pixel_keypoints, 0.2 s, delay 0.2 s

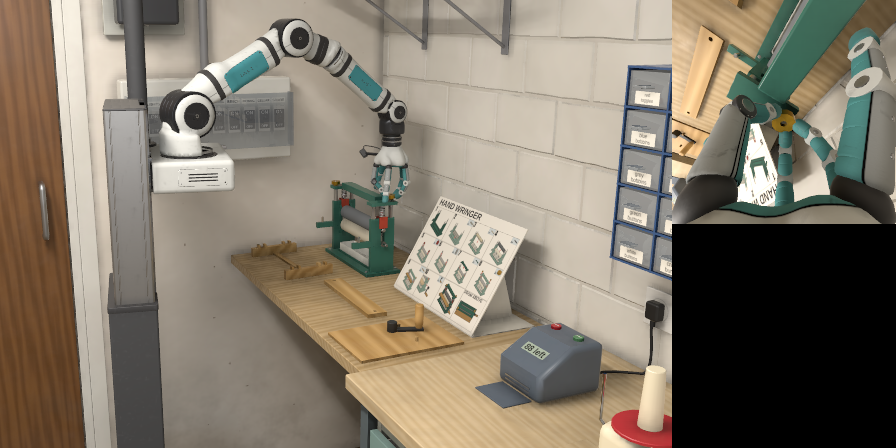R 168 -93 2416, 0 97 25, 100 -2 8, 23, tips 0 -19 145, 98 -32 140, 11 15 145, -10 18 146, -97 -32 142. Base. Camera 1598, 1 -97 -25

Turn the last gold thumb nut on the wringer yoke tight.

R554396500545454500561453498t500499500i504499498m500501500r499500500l497499498 B500500500
